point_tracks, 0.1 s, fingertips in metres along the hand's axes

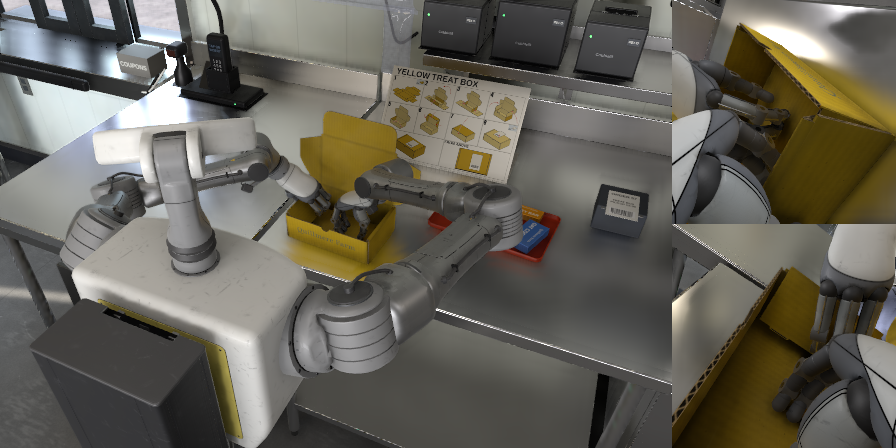R 39 23 1507, 3 79 62, -83 -33 45, 37, tips 14 24 134, 25 78 135, 7 77 135, -11 78 131. L -70 -48 1562, 19 39 90, -87 -36 34, 32, tips 15 -30 133, 25 -78 135, 6 -79 135, -11 -77 131. Base. Camera 973, -1 -78 -62
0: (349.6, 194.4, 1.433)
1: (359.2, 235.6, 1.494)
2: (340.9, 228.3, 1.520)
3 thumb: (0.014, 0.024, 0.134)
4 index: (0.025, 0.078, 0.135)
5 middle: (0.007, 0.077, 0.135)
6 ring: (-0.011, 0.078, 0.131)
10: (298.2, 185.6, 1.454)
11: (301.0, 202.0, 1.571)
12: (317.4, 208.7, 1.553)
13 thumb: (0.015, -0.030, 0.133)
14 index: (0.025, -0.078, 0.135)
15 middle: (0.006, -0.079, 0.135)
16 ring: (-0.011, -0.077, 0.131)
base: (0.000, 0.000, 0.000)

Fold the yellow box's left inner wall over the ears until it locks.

0: (350.0, 199.1, 1.441)
1: (360.9, 240.2, 1.499)
2: (342.4, 233.3, 1.526)
3 thumb: (0.014, 0.023, 0.134)
4 index: (0.025, 0.077, 0.135)
10: (296.4, 190.1, 1.457)
11: (304.0, 202.5, 1.575)
12: (314.5, 206.9, 1.564)
13 thumb: (0.014, -0.039, 0.131)
14 index: (0.024, -0.069, 0.133)
15 middle: (0.006, -0.075, 0.134)
16 ring: (-0.011, -0.074, 0.131)
base: (0.000, 0.000, -0.001)
